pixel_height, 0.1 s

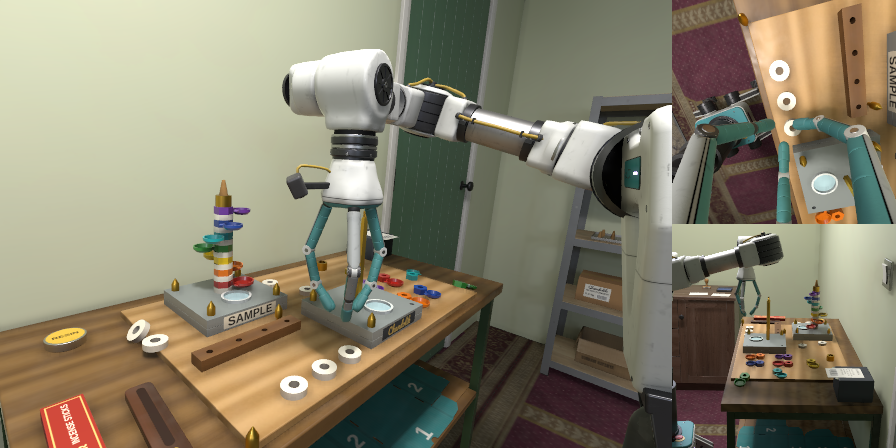R 25 199 446, 1 100 2, -9 -2 100, 28, tips 0 -20 199, 18 10 200, -18 10 200. Base. Camera 310, 1 18 98, 100 -7 0

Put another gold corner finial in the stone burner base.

R313338090499500501499t500500500i500500500m500500500 B500500500
